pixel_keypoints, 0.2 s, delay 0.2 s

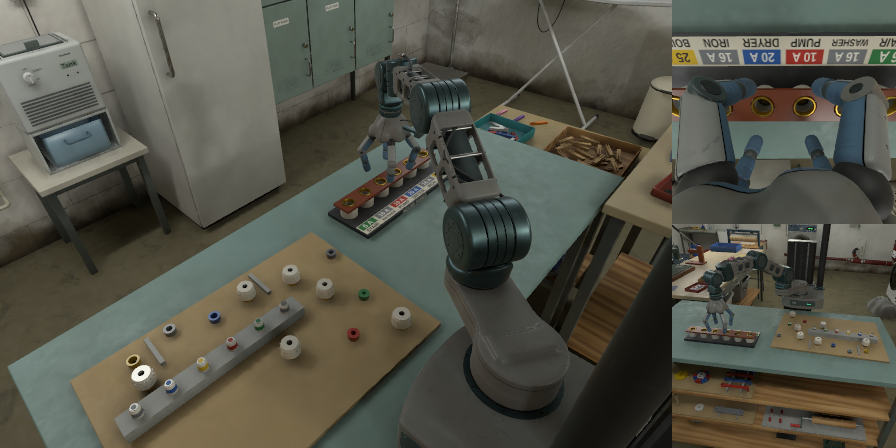R 148 -167 1257, 4 77 63, -100 4 2, 98, tips 0 -59 157, 59 0 158, 0 58 158, -59 0 158. Base. Camera 771, -4 -77 -64

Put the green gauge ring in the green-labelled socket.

R551351477568409479533411478t500512500i488500500m500488500r512500500 B500500500
